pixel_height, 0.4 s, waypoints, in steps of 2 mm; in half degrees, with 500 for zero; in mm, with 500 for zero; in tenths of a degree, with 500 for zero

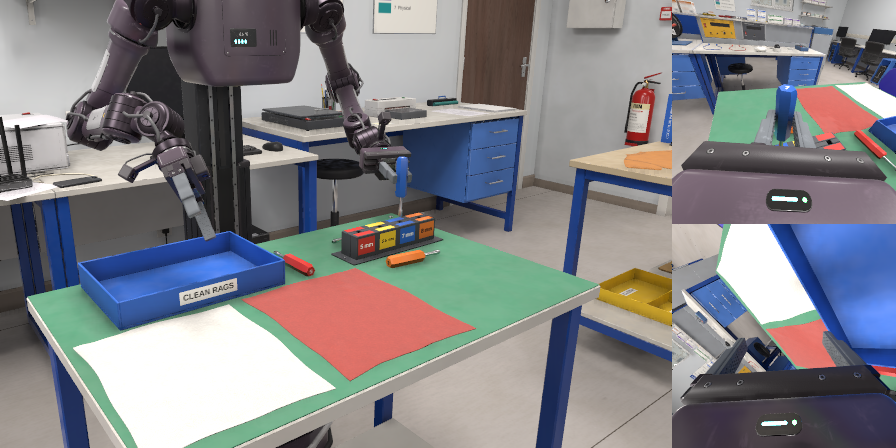R -227 311 976, 43 71 -56, 2 61 79, 110. L 145 307 1306, 29 21 -93, -95 0 -30, 24. Base. Camera 1264, 0 31 95, 100 -1 0

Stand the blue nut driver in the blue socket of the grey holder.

R200221477 L399182471500500500476 B499500500
